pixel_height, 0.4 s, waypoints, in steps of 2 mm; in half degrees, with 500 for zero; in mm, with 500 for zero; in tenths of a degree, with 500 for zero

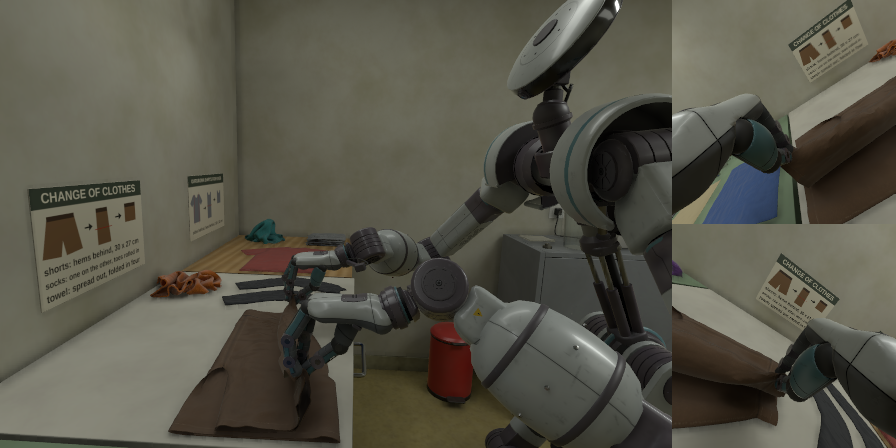R -115 367 993, -47 88 2, -88 -47 5, 0, tips 22 42 153, 29 62 154, 5 58 153. L -46 325 568, -48 88 3, 88 48 -5, 0, tips 22 -48 153, 30 -59 154, 8 -64 155. Base. Camera 1291, 0 16 99, 100 -2 0

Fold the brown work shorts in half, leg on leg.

R288291466t504535485i499475488m502491495 L296355489500500500501t505466485i499522489m500512493 B500500500
